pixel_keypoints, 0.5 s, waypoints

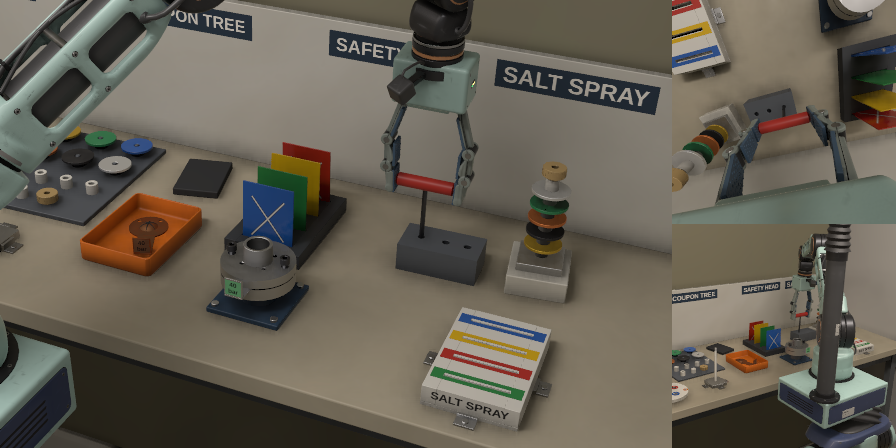R 118 -55 1351, -3 83 56, -94 -21 27, 78. Base. Camera 775, 3 -86 -52

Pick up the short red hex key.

R598281487622416489558396487 B500500500
